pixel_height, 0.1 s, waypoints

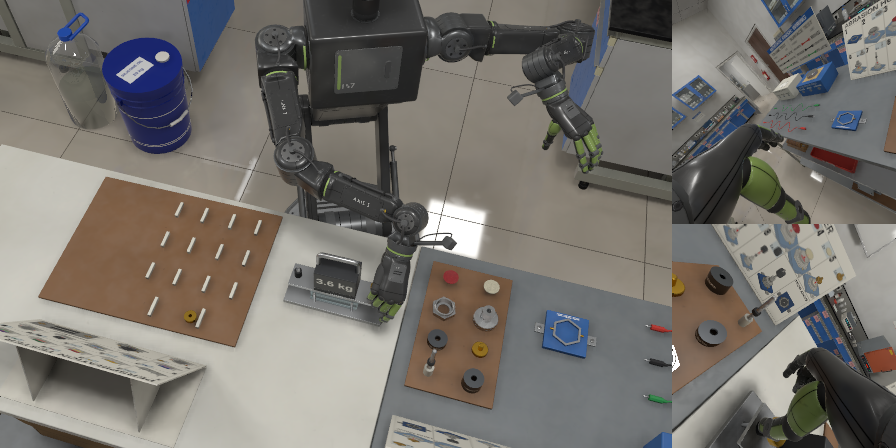R 132 1409 732, -27 96 3, -7 1 -100, 45, tips 22 4 124, 15 84 125, 6 44 74, -10 40 66, -22 39 59. L 553 1241 1029, 16 97 -20, -60 25 76, 96, tips 15 12 123, 21 -106 124, 4 -106 125, -13 -107 122, -28 -104 102. Base. Camera 1510, 1 83 56, 100 -2 0

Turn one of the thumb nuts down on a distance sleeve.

R376305101499501500492t498509500i500501499m500500500r500500499l500500500 L565155269500500500500 B500500500
